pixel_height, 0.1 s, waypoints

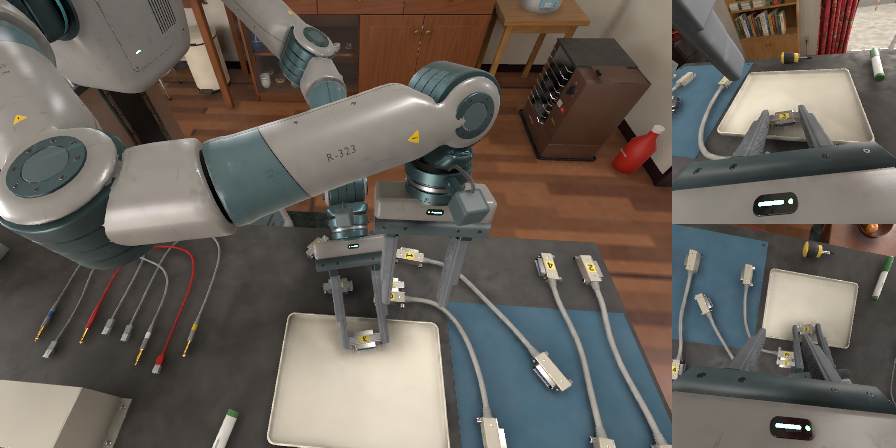R 96 435 189, -3 94 -34, -100 0 8, 67. L 28 552 163, 11 50 -86, -99 0 -13, 54. Camera 573, -3 81 58, 100 4 0

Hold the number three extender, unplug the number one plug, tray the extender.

R414292138500501500500 L363337022500500500513
